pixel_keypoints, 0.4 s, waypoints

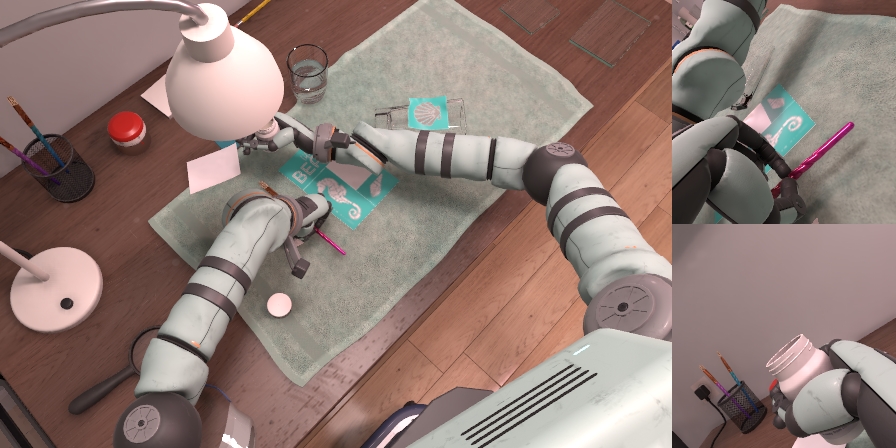R -147 -126 912, -87 46 -16, -49 -82 29, 0, tips 14 45 98, 18 51 102, 4 33 100. L -36 8 948, 0 40 91, -64 70 -31, 0, tips 15 -31 90, 16 -46 92, 6 -38 53. Camera 1658, 0 -40 -92

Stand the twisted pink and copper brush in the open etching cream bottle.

R473334500411390500405375500t501526484i500492498m502486491 L475452485474508486481495486t501494497i501506497m500500500
